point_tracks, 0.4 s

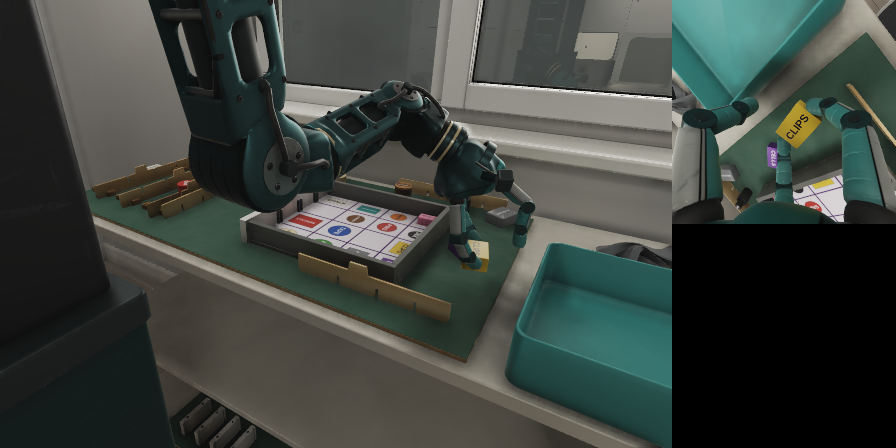R 226 31 632, 36 88 31, -89 22 39, 60, tips 0 -42 152, 34 19 155, -29 17 153. Base. Camera 407, 1 -90 -43
0: (465.5, 169.7, 0.594)
1: (514.5, 237.9, 0.616)
2: (459.4, 248.9, 0.647)
3: (0.000, -0.042, 0.152)
4: (0.034, 0.019, 0.155)
5: (-0.029, 0.017, 0.153)
base: (0.000, 0.000, 0.000)

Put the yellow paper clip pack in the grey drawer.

0: (428.1, 148.8, 0.671)
1: (466.4, 214.6, 0.687)
2: (427.8, 220.7, 0.720)
4: (0.028, 0.016, 0.154)
5: (-0.023, 0.014, 0.151)
